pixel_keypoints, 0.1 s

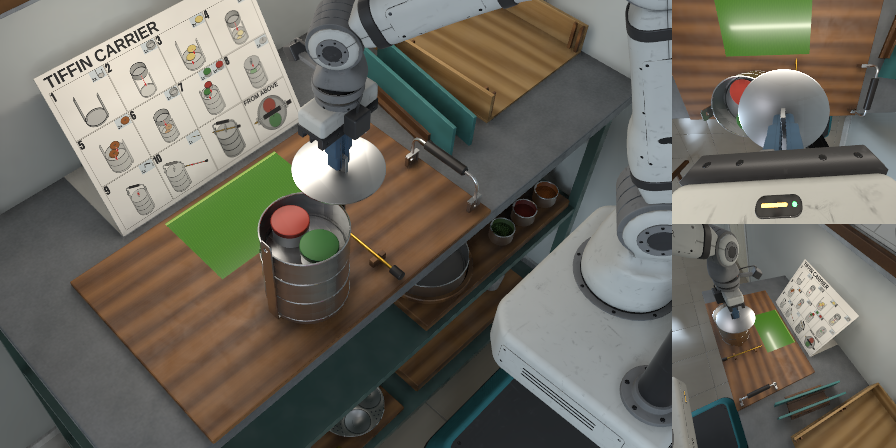R 4 -95 1156, 0 61 79, 68 -58 44, 6. Base. Camera 1105, 0 -62 -79

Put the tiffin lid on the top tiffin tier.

R480328494477425495487414492 B500500500
